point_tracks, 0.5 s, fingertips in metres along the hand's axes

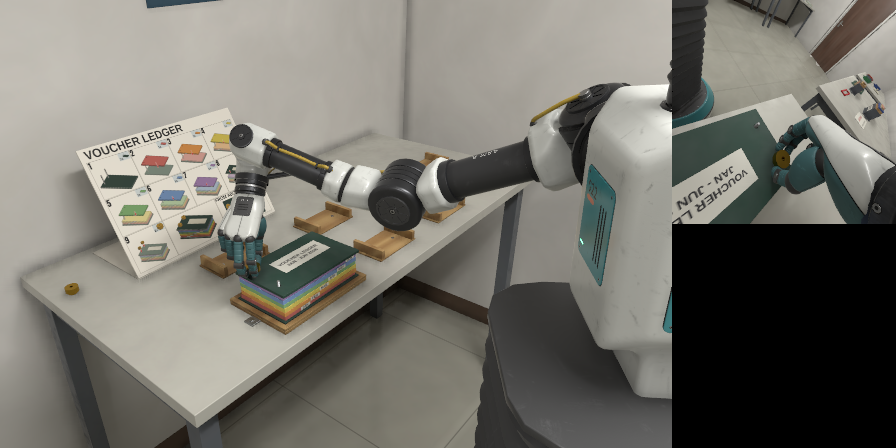R -160 81 1081, 2 89 46, -22 45 -87, 23, tips 15 27 124, 24 64 125, 6 66 125, -10 40 66, -22 39 59. Base. Camera 651, -2 -89 -45
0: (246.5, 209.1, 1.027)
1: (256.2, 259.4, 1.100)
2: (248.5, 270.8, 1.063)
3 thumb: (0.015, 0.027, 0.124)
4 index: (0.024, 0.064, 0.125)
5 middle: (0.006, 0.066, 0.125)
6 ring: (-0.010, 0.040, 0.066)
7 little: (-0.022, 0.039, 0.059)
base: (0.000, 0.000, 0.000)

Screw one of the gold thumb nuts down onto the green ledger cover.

0: (246.6, 209.6, 1.026)
1: (258.6, 263.4, 1.086)
2: (246.5, 267.3, 1.075)
3 thumb: (0.017, 0.044, 0.120)
4 index: (0.023, 0.058, 0.123)
5 middle: (0.006, 0.057, 0.122)
6 ring: (-0.010, 0.040, 0.061)
7 little: (-0.020, 0.040, 0.055)
